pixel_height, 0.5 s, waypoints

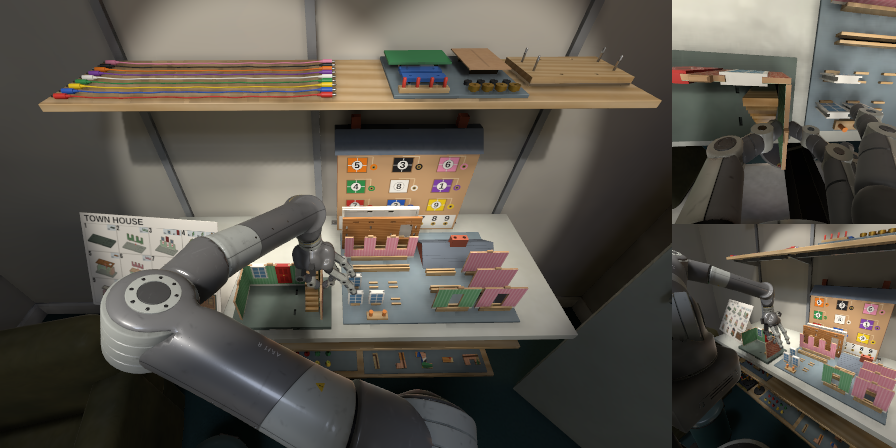R -45 769 540, 11 99 0, 99 -11 1, 2, tips 0 -13 175, 30 95 176, 0 12 178, -30 94 176. Base. Camera 889, 0 70 72, 100 0 0

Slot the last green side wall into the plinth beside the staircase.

R320277146500498499515t500492501i500521487m500507500r500519490 B500500500
